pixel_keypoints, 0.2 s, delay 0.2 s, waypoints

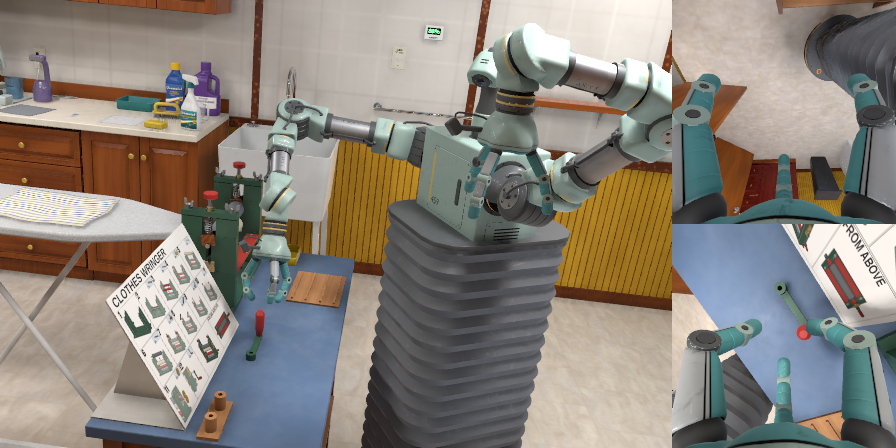R -167 176 1548, -11 99 -6, -32 2 95, 58, tips 0 -37 146, 32 18 147, -32 18 146. L 268 -39 1067, -9 93 35, -36 -36 86, 142, tips 0 82 147, 71 -41 147, -71 -41 147. Base. Camera 840, 9 -93 -35

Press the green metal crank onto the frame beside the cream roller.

R434537489434615498423609489t500505500i496498500m504498500 L672359499 B500500500
